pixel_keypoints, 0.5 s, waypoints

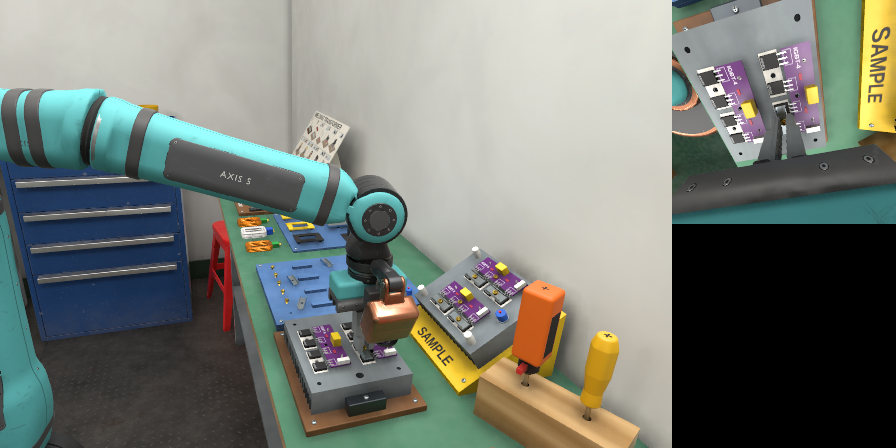R 45 187 740, -4 93 36, 95 -8 30, 8. Base. Camera 497, 3 -93 -36

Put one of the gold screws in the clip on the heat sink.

R531573500517675499537670501 B500500500
